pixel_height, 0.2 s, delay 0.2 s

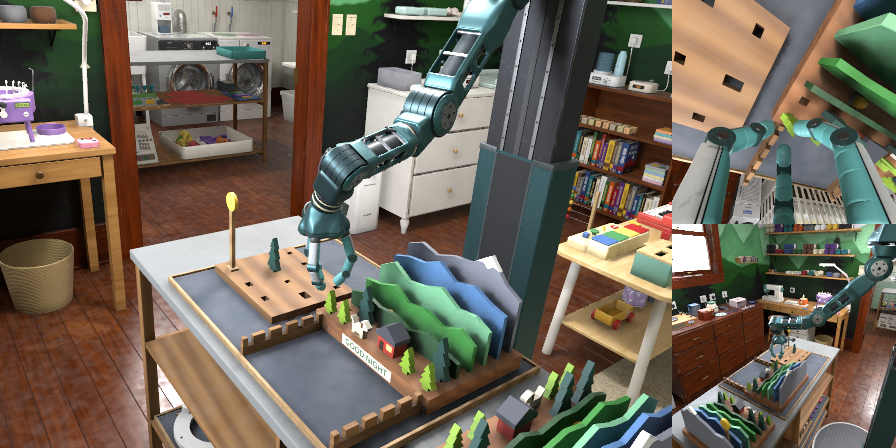R 15 539 1002, 9 99 -12, 58 -15 -80, 27, tips 0 -22 153, 19 11 152, -19 11 152. Base. Camera 645, 3 39 92, 100 -6 0

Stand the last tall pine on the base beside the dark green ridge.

R305258121505501502499t500501500i500501500m500500499 B500500500
